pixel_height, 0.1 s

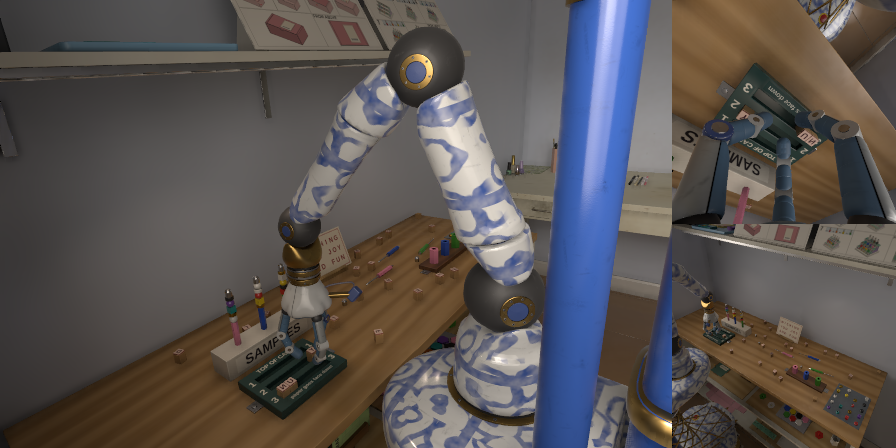R -90 473 660, -3 100 -2, -49 -4 -87, 31, tips 0 -24 146, 20 12 147, -21 11 147. Base. Camera 546, -3 32 95, 100 9 0

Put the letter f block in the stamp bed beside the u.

R334334077502473499499t500501500i500500500m500500500 B500500500
